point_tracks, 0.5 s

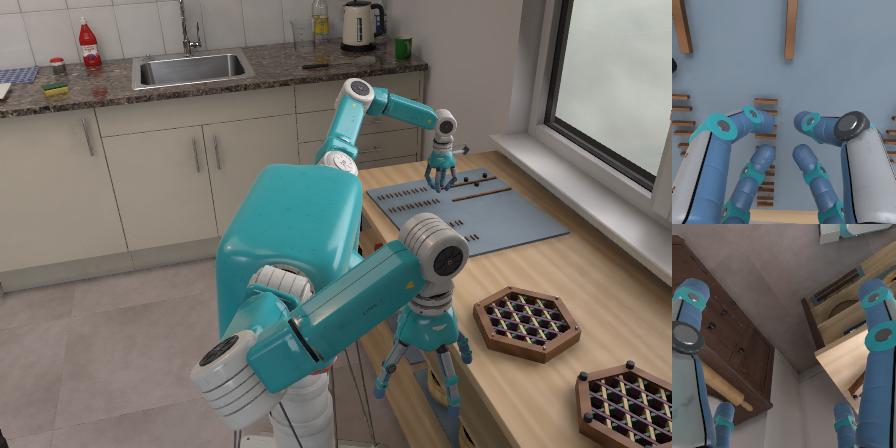R 126 212 870, 3 86 51, 90 -24 36, 126, tips 0 -73 123, 72 0 123, 0 72 123, -72 0 123. L 331 -120 1948, 4 86 51, 93 16 -34, 25, tips 0 19 123, 19 0 123, 0 -19 123, -19 0 123. Base. Camera 974, -3 -86 -51
0: (427.8, 305.6, 0.809)
1: (378.5, 389.9, 0.844)
2: (466.0, 356.0, 0.896)
3: (0.000, -0.073, 0.123)
4: (0.072, 0.000, 0.123)
5: (0.000, 0.072, 0.123)
6: (-0.072, 0.000, 0.123)
10: (441.0, 150.6, 1.887)
11: (446.2, 186.4, 1.940)
12: (432.3, 184.4, 1.955)
13: (0.000, 0.019, 0.123)
14: (0.019, 0.000, 0.123)
15: (0.000, -0.019, 0.123)
16: (-0.019, 0.000, 0.123)
base: (0.000, 0.000, 0.000)

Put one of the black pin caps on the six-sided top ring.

0: (428.2, 305.6, 0.809)
1: (378.8, 389.9, 0.844)
2: (466.3, 356.0, 0.896)
10: (435.0, 139.1, 1.982)
11: (440.0, 172.4, 2.042)
12: (426.5, 172.6, 2.045)
14: (0.019, 0.000, 0.124)
16: (-0.019, 0.000, 0.124)
